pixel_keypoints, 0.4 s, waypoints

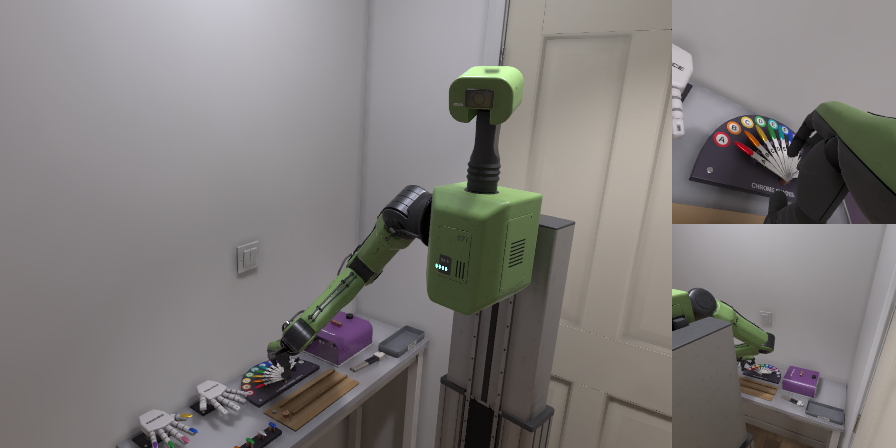R -167 435 1469, -1 91 42, -53 -36 77, 27, tips 16 17 108, 16 73 108, 7 44 75, -10 41 66. Base. Camera 902, 3 -96 -26

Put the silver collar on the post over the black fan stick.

R440696469439755463439746458t502513498i502489500r500500500 B500500500
